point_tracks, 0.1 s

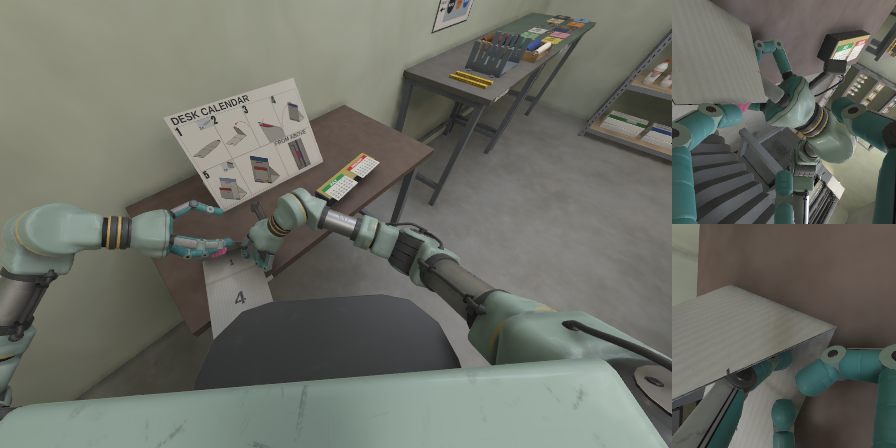R -251 88 650, -68 53 50, 71 30 64, 9, tips 0 0 147, 17 9 108, -16 9 108. L -272 25 520, 71 5 70, -14 -97 22, 87, tips 0 54 147, 40 -26 146, -47 -27 147. Base. Camera 585, 0 -60 -80
0: (269.7, 232.4, 0.589)
1: (242.3, 252.7, 0.640)
2: (252.1, 254.9, 0.659)
3: (0.000, 0.000, 0.147)
4: (0.017, 0.009, 0.108)
5: (-0.016, 0.009, 0.108)
10: (149.1, 232.4, 0.436)
11: (215.8, 211.4, 0.532)
12: (217.0, 257.2, 0.509)
13: (0.000, 0.054, 0.147)
14: (0.040, -0.026, 0.146)
15: (-0.047, -0.027, 0.147)
base: (0.000, 0.000, 0.000)

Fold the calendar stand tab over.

0: (270.1, 234.5, 0.598)
1: (242.9, 254.6, 0.649)
2: (254.3, 257.1, 0.670)
3: (0.000, 0.008, 0.143)
4: (0.017, 0.009, 0.109)
5: (-0.017, 0.009, 0.108)
10: (151.3, 232.9, 0.442)
11: (216.9, 210.0, 0.538)
12: (218.4, 259.0, 0.513)
14: (0.053, -0.031, 0.147)
15: (-0.046, -0.027, 0.146)
